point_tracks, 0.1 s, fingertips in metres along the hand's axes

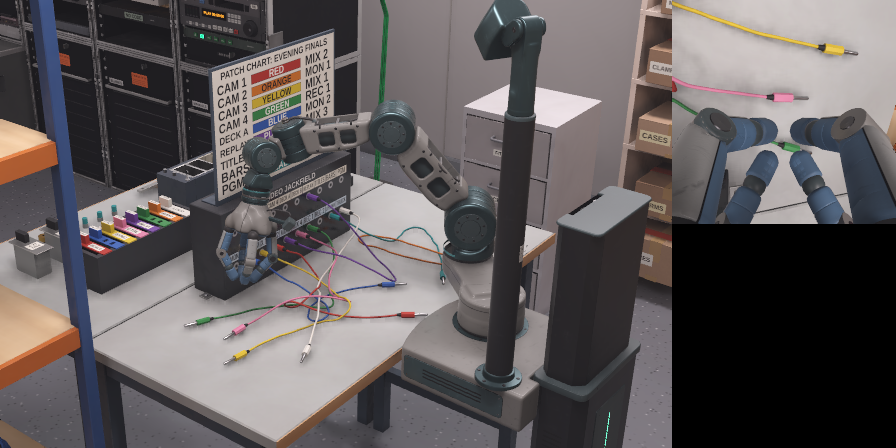R -198 107 2190, -16 97 20, -97 -11 -23, 23, tips 0 -21 157, 21 0 158, 0 21 158, -21 0 158. Base. Camera 2016, 0 -90 -43
0: (251.1, 218.8, 2.166)
1: (252.8, 273.7, 2.195)
2: (233.2, 271.7, 2.185)
3 thumb: (0.000, -0.021, 0.157)
4 index: (0.021, 0.000, 0.158)
5 middle: (0.000, 0.021, 0.158)
6 ring: (-0.021, 0.000, 0.158)
base: (0.000, 0.000, 0.000)

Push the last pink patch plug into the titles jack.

0: (253.3, 226.5, 2.174)
1: (251.4, 281.9, 2.195)
2: (232.1, 278.5, 2.185)
3 thumb: (0.000, -0.021, 0.158)
4 index: (0.021, 0.000, 0.157)
5 middle: (0.000, 0.021, 0.157)
6 ring: (-0.021, 0.000, 0.157)
